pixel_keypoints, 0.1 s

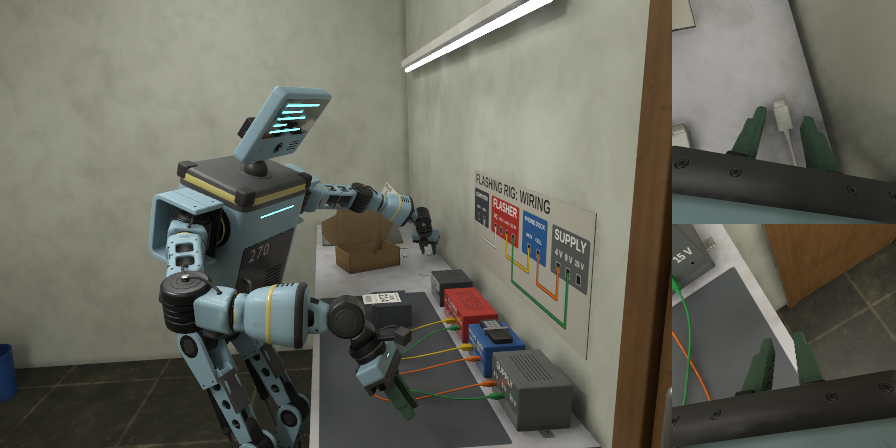R 137 343 890, 57 82 2, -31 24 -92, 23. L 417 123 2141, 26 72 65, 90 6 -43, 40. Base. Camera 647, -6 -97 -23

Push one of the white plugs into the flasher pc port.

R536693500 L587512501597541501584539501 B500500500
